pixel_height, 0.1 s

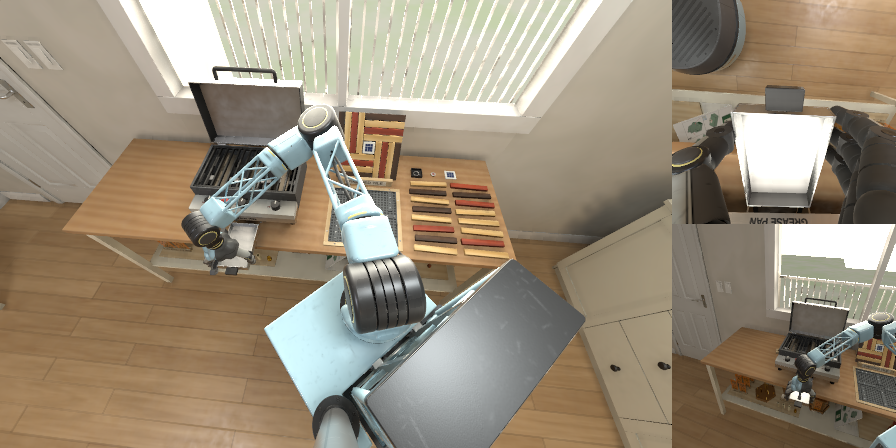R -405 914 408, -1 100 9, -100 -2 6, 115, tips 0 -72 176, 30 67 178, 0 67 178, -30 67 178. Base. Camera 958, 0 85 53, 100 0 0

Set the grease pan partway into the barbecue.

R235254044501495500485t500523501i500487501m500487501r500486500 B500500500
